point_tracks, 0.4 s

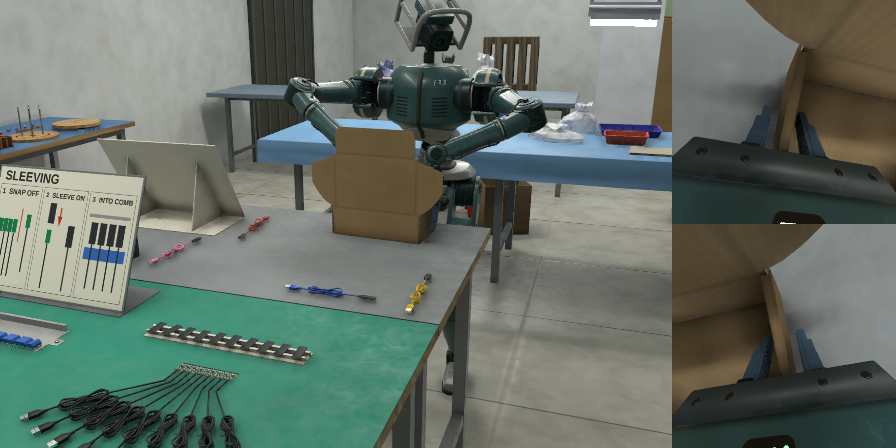R 23 -24 2036, -14 99 -7, -91 -11 39, 34. L 256 7 1932, -16 98 -7, -91 -11 41, 34. Base. Camera 1436, -2 -95 -31
0: (348.3, 176.3, 2.044)
1: (350.9, 216.1, 2.025)
2: (334.4, 214.3, 2.046)
10: (430.0, 184.6, 1.941)
11: (414.9, 224.4, 1.943)
12: (433.0, 226.6, 1.921)
base: (0.000, 0.000, 0.000)

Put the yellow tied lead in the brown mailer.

0: (348.4, 158.8, 2.040)
1: (352.7, 198.8, 2.026)
2: (334.6, 197.0, 2.050)
10: (433.2, 166.7, 1.934)
11: (417.9, 206.8, 1.943)
12: (437.9, 209.0, 1.919)
